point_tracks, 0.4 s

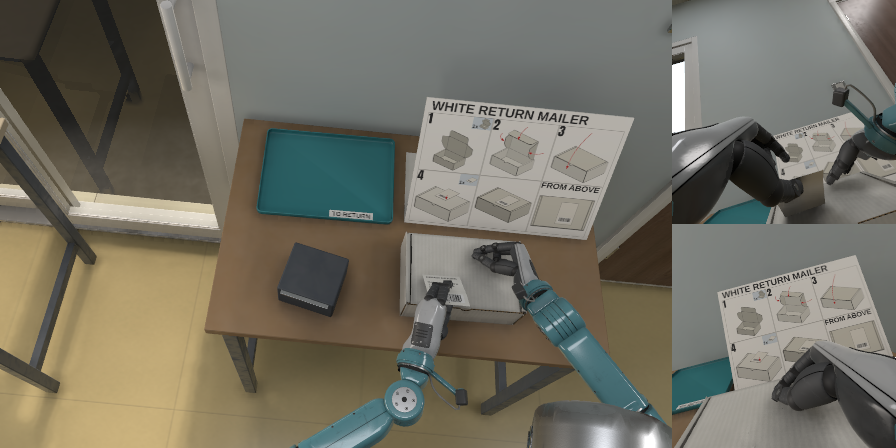R 294 64 1215, -75 -11 65, 47 -77 42, 0, tips 16 45 124, 17 53 126, 6 45 63. L 209 135 1103, 46 -38 81, 8 92 38, 18, tips 15 -23 124, 16 -68 126, 6 -44 74. Base. Camera 1997, 6 -45 -89
0: (534.5, 262.8, 1.137)
1: (476.0, 257.9, 1.210)
2: (479.6, 250.2, 1.219)
3: (0.016, 0.045, 0.124)
4: (0.017, 0.053, 0.126)
5: (0.006, 0.045, 0.063)
10: (425.5, 328.4, 1.006)
11: (447.1, 303.9, 1.110)
12: (447.0, 286.1, 1.096)
13: (0.015, -0.023, 0.124)
14: (0.016, -0.068, 0.126)
15: (0.006, -0.044, 0.074)
base: (0.000, 0.000, 0.000)

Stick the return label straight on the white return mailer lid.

0: (532.0, 275.9, 1.142)
1: (473.9, 270.3, 1.216)
2: (477.6, 262.4, 1.225)
3: (0.019, 0.075, 0.108)
4: (0.023, 0.023, 0.108)
10: (394.8, 327.4, 0.980)
11: (419.9, 302.9, 1.085)
12: (419.3, 283.7, 1.069)
13: (0.015, -0.022, 0.124)
14: (0.015, -0.069, 0.126)
